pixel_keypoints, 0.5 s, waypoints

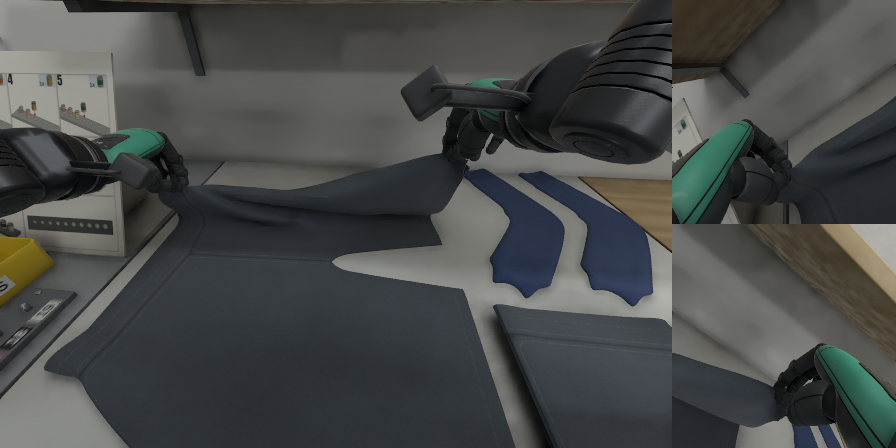R 158 -90 359, 4 40 91, 8 -91 40, 0, tips 18 50 120, 22 60 126, 5 53 123, -12 51 122, -27 52 109. L -247 -59 424, 3 40 91, -6 91 -40, 0, tips 12 -47 121, 17 -59 126, 3 -57 125, -13 -52 122, -27 -54 109. Base. Head 0 17. Camera 1112, 0 -79 -62

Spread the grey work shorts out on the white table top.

R679257392625402429623382429t502525485i498475489m500494497r500500500l500501500 L277363471338452482342434481t507473484i503524490m501510496r500500500l500499500 B500500500 E500500
